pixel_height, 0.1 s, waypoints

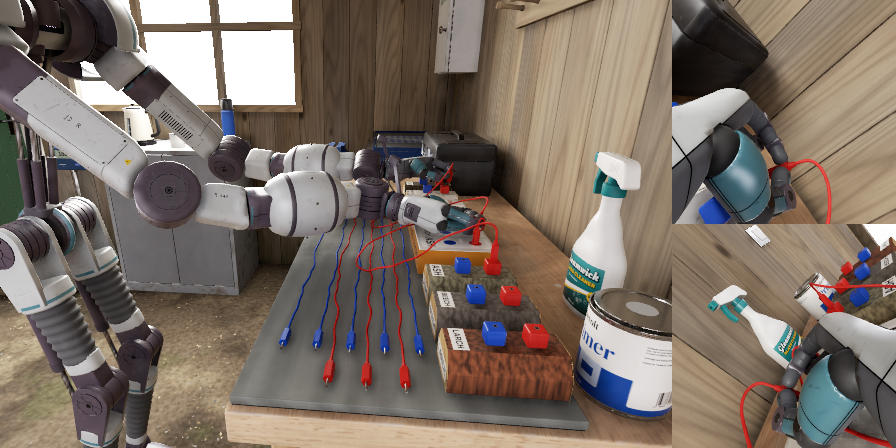R 307 277 810, 98 18 4, 4 -1 -100, 0, tips 24 47 133, 27 71 136, 9 56 78. L 334 259 1141, 72 17 -68, -69 0 -73, 0, tips 24 -45 133, 28 -70 136, 9 -56 78. Base. Camera 377, 0 33 94, 100 0 0

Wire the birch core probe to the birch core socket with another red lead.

R480221094500500500500t503521488i504479487m500500500 L450178112500500500500t502488495i502514491m500500501 B501500500
